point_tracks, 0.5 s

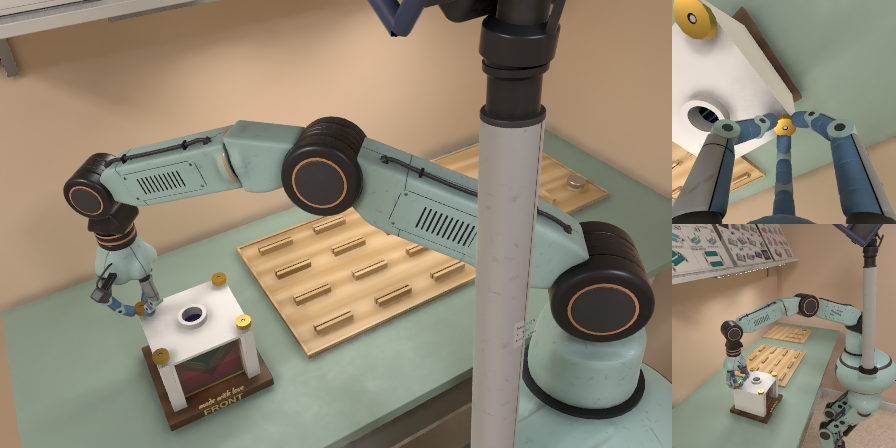R -334 140 998, 4 78 63, -81 -34 48, 18, tips 0 -16 146, 16 8 146, -14 8 146. Base. Camera 876, -4 -78 -62
0: (122.4, 252.1, 0.922)
1: (148.3, 308.8, 0.989)
2: (134.1, 299.7, 1.007)
3: (0.000, -0.016, 0.146)
4: (0.016, 0.008, 0.146)
5: (-0.014, 0.008, 0.146)
base: (0.000, 0.000, 0.000)

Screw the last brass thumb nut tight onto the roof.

0: (122.4, 251.6, 0.922)
1: (142.0, 308.2, 0.989)
2: (139.8, 299.2, 1.006)
3: (0.000, 0.004, 0.134)
4: (-0.010, -0.005, 0.128)
5: (0.011, -0.006, 0.129)
